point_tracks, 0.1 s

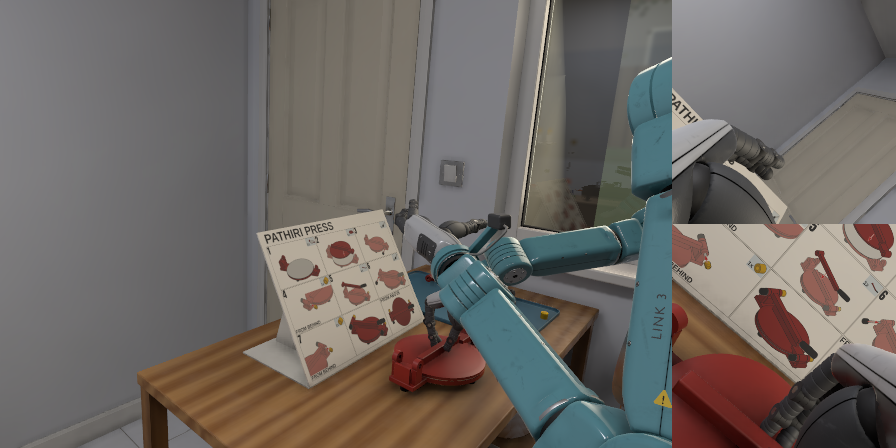R 209 237 918, -8 97 22, -72 -21 66, 11, tips 16 27 125, 22 53 126, 5 53 125. L 180 -14 746, 51 -32 80, 86 25 -44, 96, tips 15 12 123, 21 -106 124, 4 -106 125. Base. Camera 466, 4 -98 -21
0: (445.9, 284.0, 0.892)
1: (444.8, 342.7, 0.908)
2: (431.5, 337.0, 0.928)
3: (0.016, 0.027, 0.125)
4: (0.022, 0.053, 0.126)
5: (0.005, 0.053, 0.125)
10: (417.9, 240.2, 0.650)
11: (479.3, 223.3, 0.720)
12: (411.2, 206.3, 0.771)
13: (0.015, 0.012, 0.123)
14: (0.021, -0.106, 0.124)
15: (0.004, -0.106, 0.125)
base: (0.000, 0.000, 0.000)

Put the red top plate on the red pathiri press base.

0: (446.0, 284.2, 0.891)
1: (445.4, 343.1, 0.907)
2: (431.3, 337.0, 0.928)
3: (0.016, 0.026, 0.124)
4: (0.022, 0.054, 0.126)
5: (0.005, 0.055, 0.125)
10: (417.8, 240.3, 0.650)
11: (479.2, 223.4, 0.720)
12: (411.1, 206.4, 0.771)
